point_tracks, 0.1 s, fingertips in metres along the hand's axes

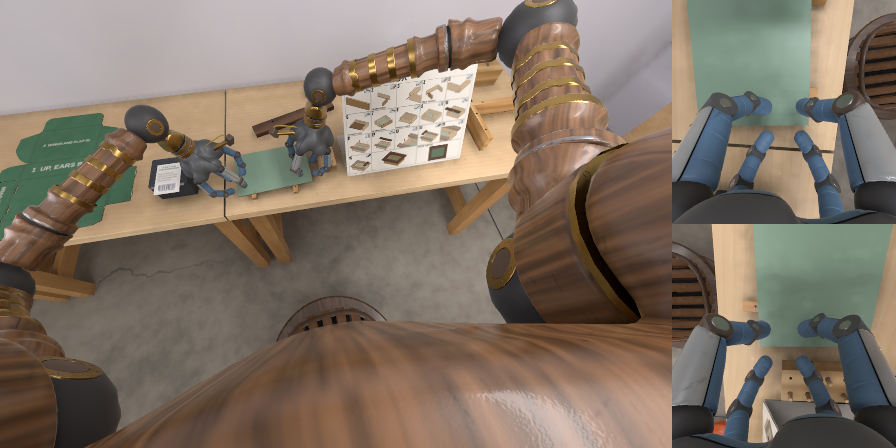R -99 -196 848, -22 46 86, 49 -71 51, 55, tips 0 -37 179, 38 0 179, 0 38 179, -38 0 179. L -328 -141 826, 36 31 88, 81 37 -46, 50, tips 0 35 179, 35 0 179, 0 -35 178, -35 0 179. Base. Camera 744, 0 -42 -91
0: (310.5, 137.4, 0.745)
1: (299.3, 171.3, 0.829)
2: (311.6, 158.0, 0.867)
3 thumb: (0.000, -0.037, 0.179)
4 index: (0.038, 0.000, 0.179)
5 middle: (0.000, 0.038, 0.179)
6 ring: (-0.038, 0.000, 0.179)
10: (204.4, 160.6, 0.720)
11: (241.2, 183.0, 0.810)
12: (227.9, 176.8, 0.842)
13 thumb: (0.000, 0.035, 0.179)
14 index: (0.035, 0.000, 0.179)
15 middle: (0.000, -0.035, 0.178)
16 ring: (-0.035, 0.000, 0.179)
base: (0.000, 0.000, 0.000)

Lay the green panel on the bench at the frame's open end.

0: (310.8, 141.5, 0.758)
1: (299.7, 174.3, 0.842)
2: (311.8, 161.1, 0.880)
5 middle: (0.000, 0.037, 0.179)
10: (206.8, 163.0, 0.731)
11: (242.9, 184.7, 0.821)
12: (229.6, 178.6, 0.853)
16 ring: (-0.035, 0.000, 0.178)
